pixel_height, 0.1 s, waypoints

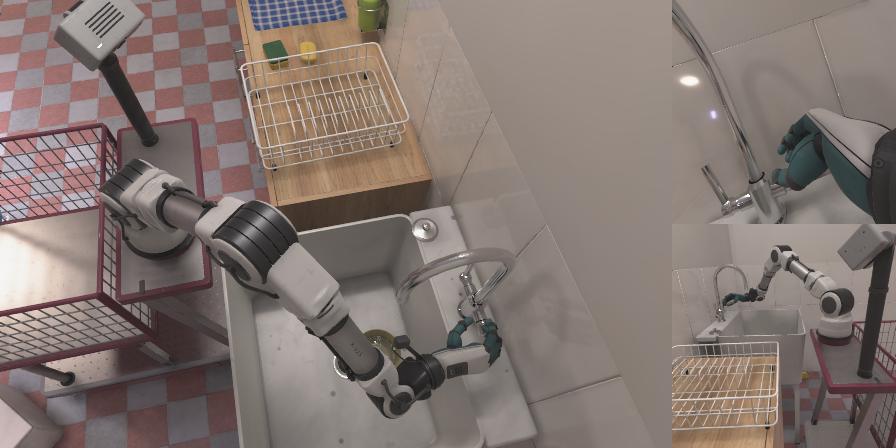R 300 909 256, 46 43 78, 88 -37 -31, 20, tips 15 28 124, 21 65 125, 4 59 123, -13 67 122. Camera 1327, 1 88 47, 100 -1 0

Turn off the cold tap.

R452329385480502500521t500497500i500504501m500529505r500503500
